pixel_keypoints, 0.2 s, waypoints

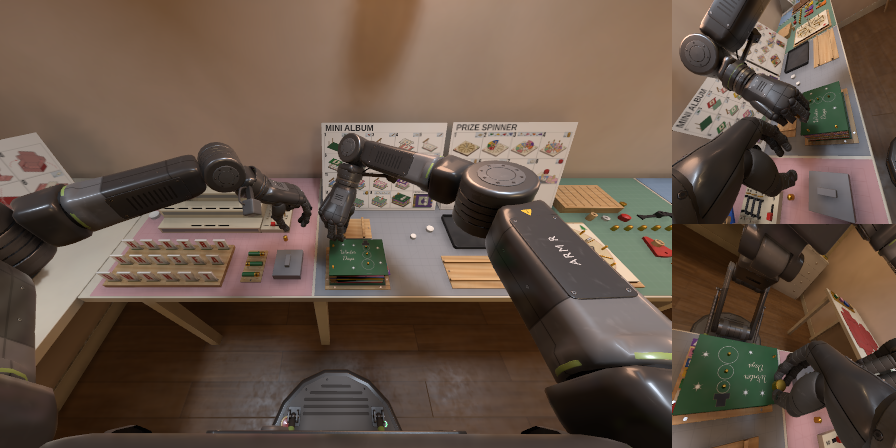R 14 27 621, 0 66 75, -47 66 -58, 11, tips 15 32 124, 24 58 125, 5 58 126, -10 43 56, -22 42 51. L -107 0 573, 0 67 74, -87 37 -33, 27, tips 15 -25 125, 24 -68 125, 6 -68 126, -10 -40 66, -21 -39 59. Base. Head 0 47. Camera 602, 0 -66 -75

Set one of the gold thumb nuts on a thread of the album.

R495472518496513511494522520t501513496i498495498m500492496r500500500l500500500 L449443498447505498467492501t500500500i500500500m500500500r500500500l500500500 B500501500
